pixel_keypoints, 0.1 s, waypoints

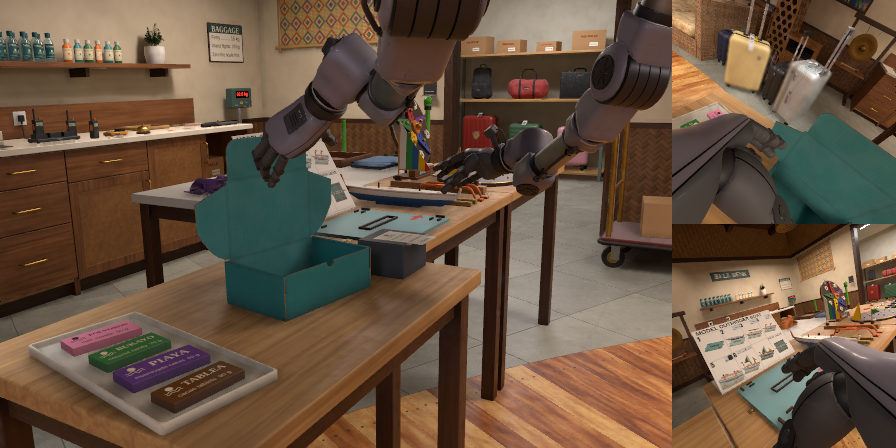R 243 -100 1423, -79 54 29, 4 -42 91, 96, tips 15 -12 123, 26 105 124, 5 106 125, -16 106 122, -40 102 103. L -64 -121 1043, 10 39 91, 95 -30 3, 96, tips 15 12 123, 26 -105 124, 5 -106 125, -16 -106 122, -40 -102 103. Base. Camera 406, -2 -98 -22

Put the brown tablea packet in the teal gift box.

R650387500 L447336496t500498500i500502501m500502500r500501500 B500501499
